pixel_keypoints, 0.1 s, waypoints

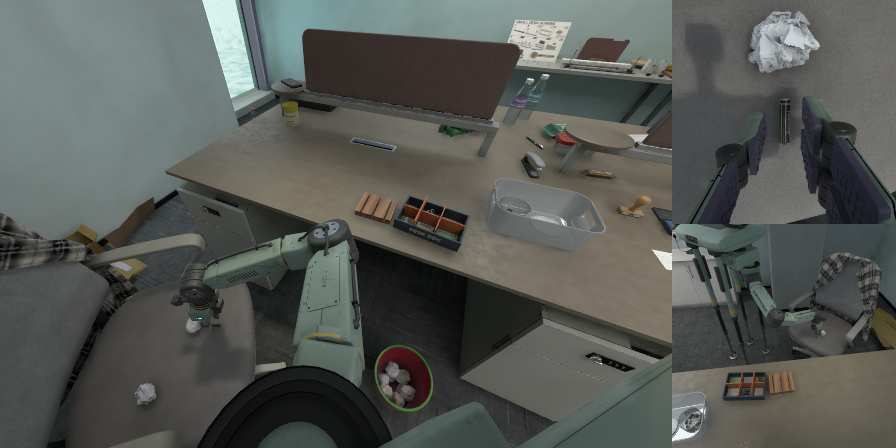R -405 310 774, -24 68 70, -1 -72 70, 26. Base. Camera 1335, 0 -70 -72

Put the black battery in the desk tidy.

R372623526374657524380636523 B500500500
